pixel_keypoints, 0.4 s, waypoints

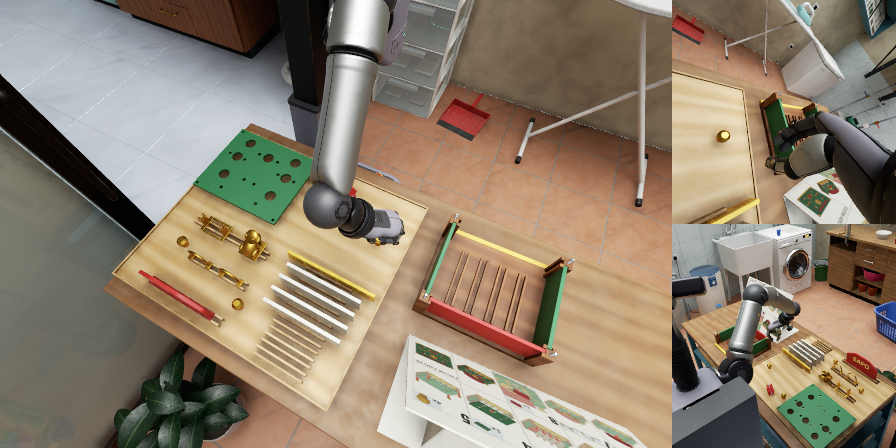R 85 26 653, 3 47 88, 98 -19 7, 15, tips 12 25 105, 20 53 106, 5 53 106, -9 34 56. Base. Camera 748, -3 -48 -88

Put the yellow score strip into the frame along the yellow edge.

R510501549503552534517533548t500500500m500500500r500500499
